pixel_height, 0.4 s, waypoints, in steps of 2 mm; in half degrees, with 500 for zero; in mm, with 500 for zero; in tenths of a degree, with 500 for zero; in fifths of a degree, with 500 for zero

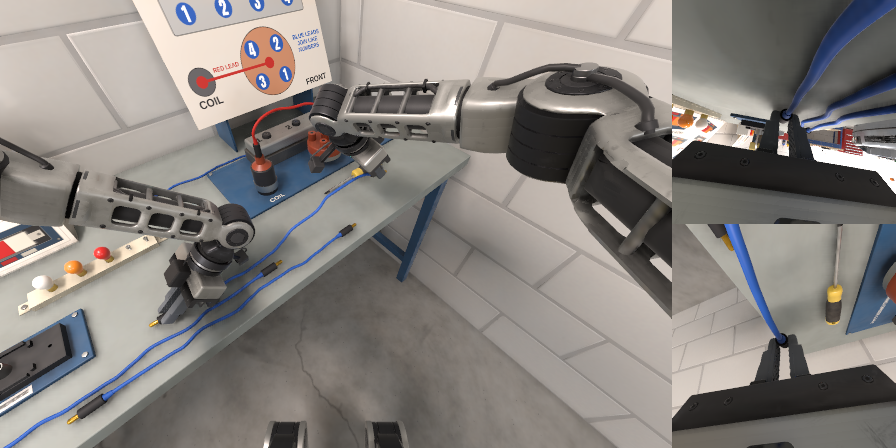R 90 380 471, 46 82 33, -55 -3 83, 13. L -305 478 187, -63 62 -47, 59 0 -81, 13. Base. Head 0 50. Camera 1295, 0 77 64, 100 0 0

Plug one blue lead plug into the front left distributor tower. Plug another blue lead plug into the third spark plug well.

R377167460501505506487 L164306418502500498487 B500500500 E500499
